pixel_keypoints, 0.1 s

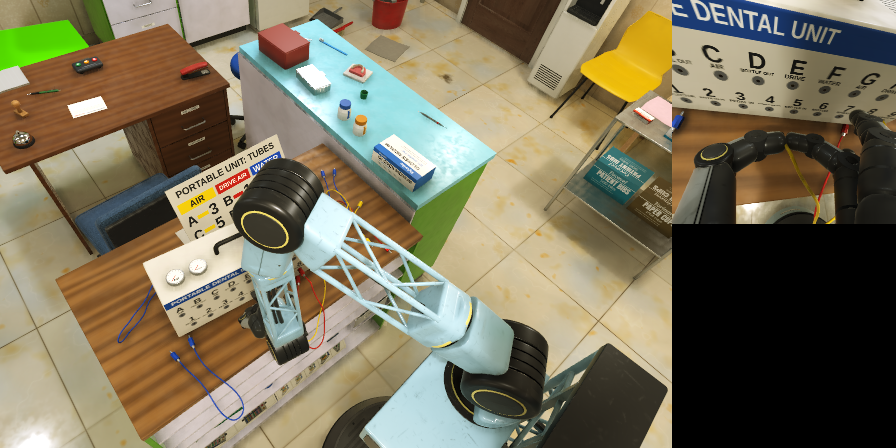R -225 239 1279, -40 -15 90, 83 -47 29, 0, tips 0 -9 158, 30 94 177, 0 10 162, -30 94 176. Base. Camera 1303, 9 -59 -80

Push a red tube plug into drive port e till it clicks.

R419652494408632495414627495t500507496i500501500m500483490r500500500 B500500500
